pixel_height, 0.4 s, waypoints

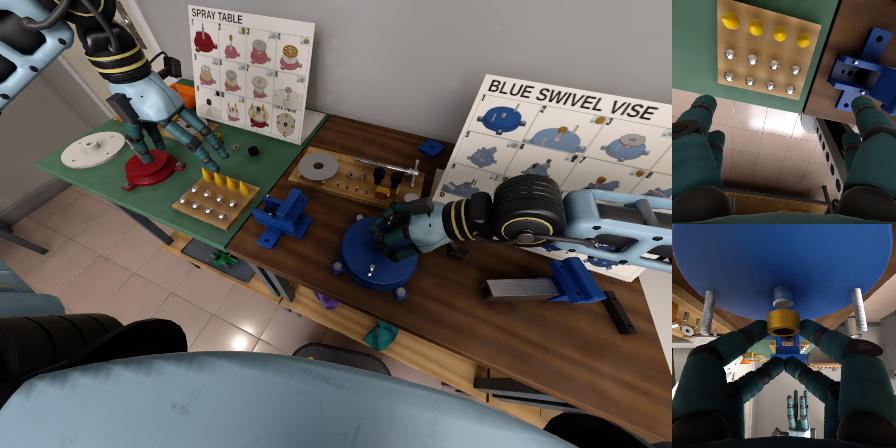R 83 369 228, -66 69 29, -40 0 -91, 22, tips 19 -19 131, 19 19 131, -19 7 127, -19 -7 127. L -280 272 339, 0 100 0, 98 0 -19, 112, tips 19 66 131, 19 -66 131, -19 -66 131, -19 66 131. Base. Camera 453, 0 83 56, 100 0 0

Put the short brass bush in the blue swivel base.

R378232081500500500485t500510497i500483494m500497499r500503499 L184154181500499500500 B500500500
